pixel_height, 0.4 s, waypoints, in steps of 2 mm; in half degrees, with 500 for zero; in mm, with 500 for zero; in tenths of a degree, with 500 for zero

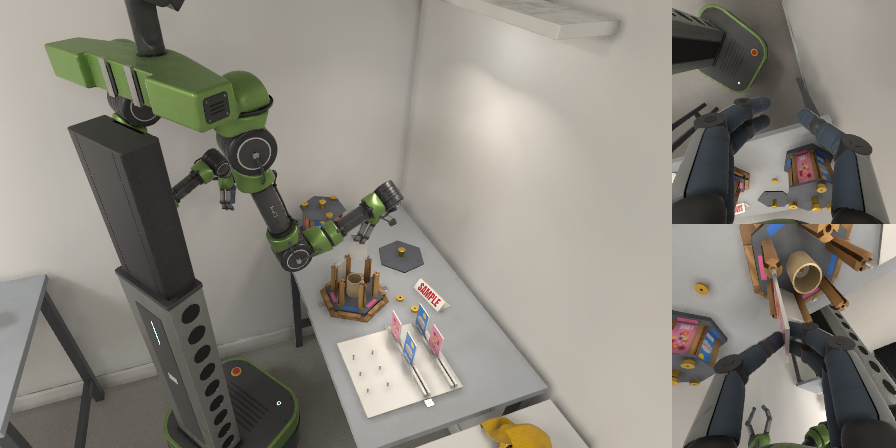R 90 941 1170, -39 92 -6, -12 -12 -99, 0, tips 0 -7 145, 12 8 146, -12 8 147. L -408 952 1395, 0 100 0, 11 0 99, 29, tips 0 24 145, 12 -23 147, -12 -23 147. Base. Camera 2020, 0 60 80, 100 -1 0

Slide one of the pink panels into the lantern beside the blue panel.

R358250510501500500500t500519490i500482491m500481490 L230203534500499500500t500499500i500501500m500500500 B500500501
